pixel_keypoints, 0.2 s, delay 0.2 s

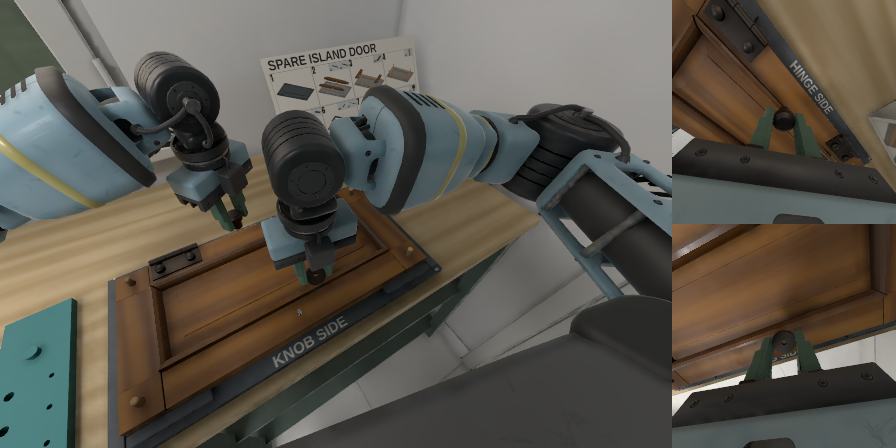R -33 75 400, 0 66 75, 92 -29 26, 31. L -179 -13 445, 0 65 76, 40 -69 60, 28. Base. Head -17 49. Camera 438, 0 -66 -75

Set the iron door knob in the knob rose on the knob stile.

R445537460445615468470596471 L341430441379508436370521471 B500500500
